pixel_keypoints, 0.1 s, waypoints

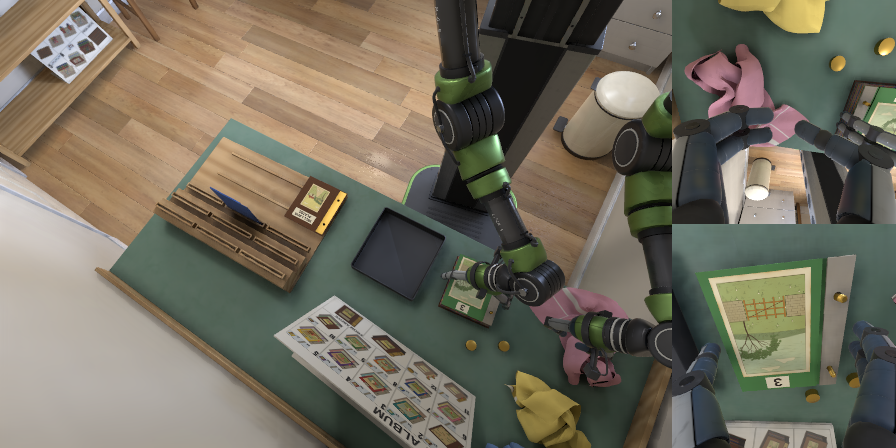R 354 165 942, 13 36 93, 89 37 -27, 126, tips 0 -80 142, 12 80 143, -12 79 143. L 505 244 802, 12 35 93, -89 -38 25, 21, tips 0 19 129, 12 -19 131, -12 -19 130. Base. Camera 1011, -12 -35 -93

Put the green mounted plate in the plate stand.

R649580501610578501666614501t500498500i500501500m500501500 L761661500719660501743674499t500500500i500500500m500500500 B500500500
